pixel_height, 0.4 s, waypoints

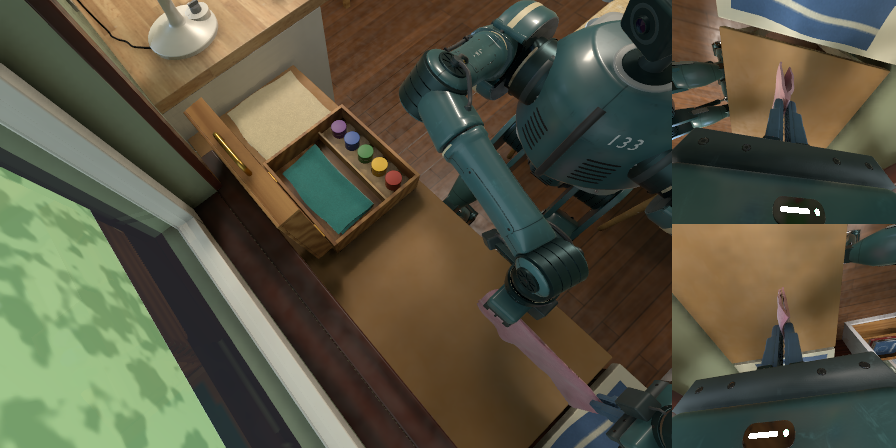R 244 644 72, 8 99 -10, 76 0 65, 5. L 369 644 -91, -9 99 10, -77 0 -63, 5. Base. Camera 829, -10 93 34, 99 10 0

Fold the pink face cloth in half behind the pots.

R511301216500500500499 L616408217500500500499 B500500500
